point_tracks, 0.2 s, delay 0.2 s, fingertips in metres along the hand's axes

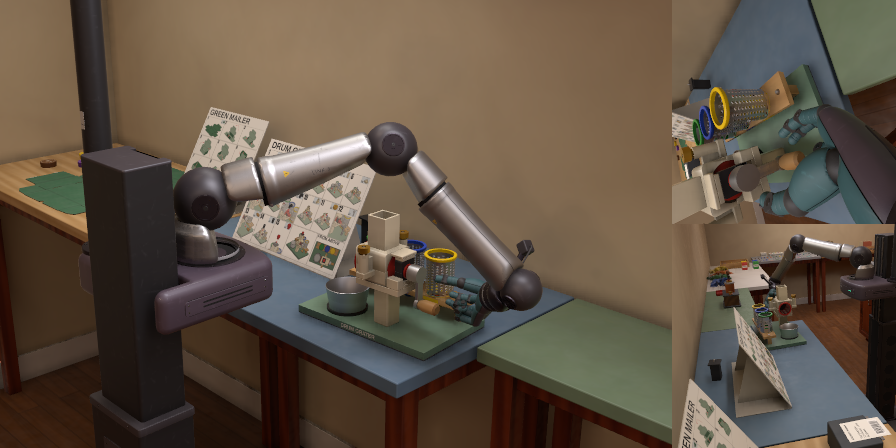R 227 134 1888, -80 -16 58, 43 53 73, 68, tips 15 5 124, 24 88 125, 6 88 125, -10 40 66, -21 39 59. Base. Camera 1759, 0 -95 -32
0: (498.7, 301.0, 1.818)
1: (438.6, 278.0, 1.855)
2: (453.1, 298.7, 1.920)
3 thumb: (0.015, 0.005, 0.124)
4 index: (0.024, 0.088, 0.125)
5 middle: (0.006, 0.088, 0.125)
6 ring: (-0.010, 0.040, 0.066)
7 little: (-0.021, 0.039, 0.059)
base: (0.000, 0.000, 0.000)

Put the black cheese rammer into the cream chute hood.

0: (496.9, 230.4, 1.837)
1: (432.6, 224.8, 1.852)
2: (446.5, 238.1, 1.927)
